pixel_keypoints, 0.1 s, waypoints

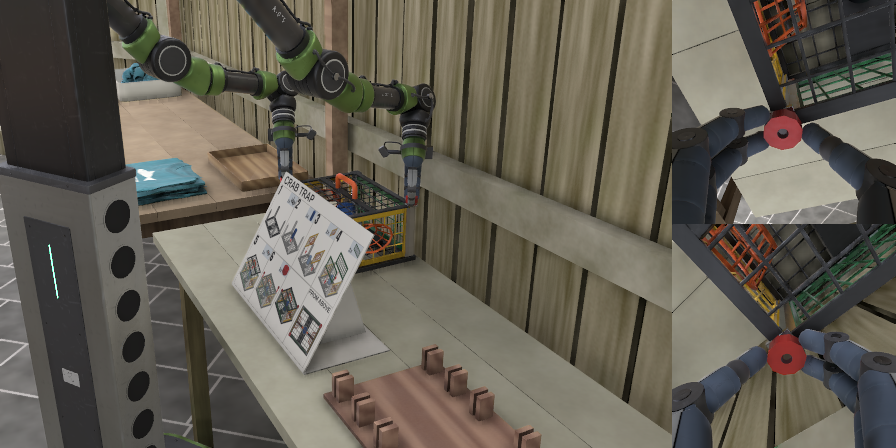R 188 -68 1816, 0 91 40, 12 -40 91, 25, tips 0 -22 145, 12 20 147, -12 20 146. L -135 -127 1961, 1 92 40, 6 40 -91, 24, tips 0 23 144, 12 -20 147, -12 -18 147. Base. Camera 1582, 0 -92 -38

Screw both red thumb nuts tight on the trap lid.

R577389500576464498573452502t500498500i500501500m500502500 L447364500450432498448423502t500502500i500498500m500499500 B499500500
